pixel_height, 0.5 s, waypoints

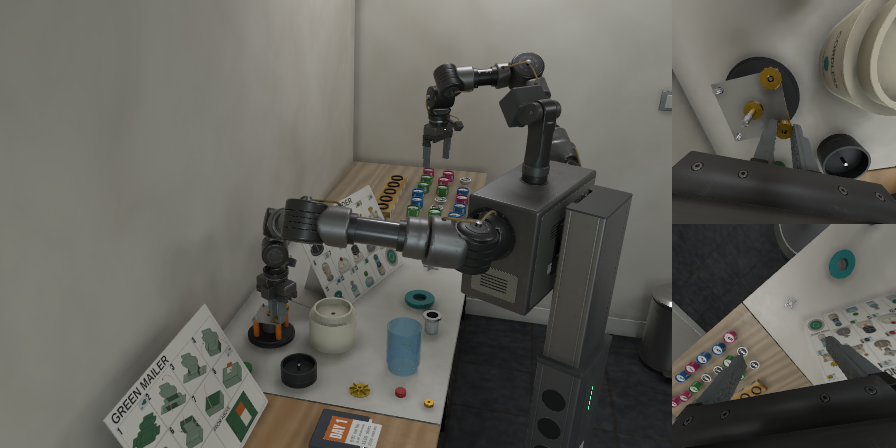R 330 711 2063, 0 100 0, -63 0 -77, 110. L -162 1000 1564, 0 100 0, 77 0 -64, 20. Base. Camera 1092, 0 42 91, 100 0 0

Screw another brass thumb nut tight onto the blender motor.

R435159381 L277316091500540500511 B500500500
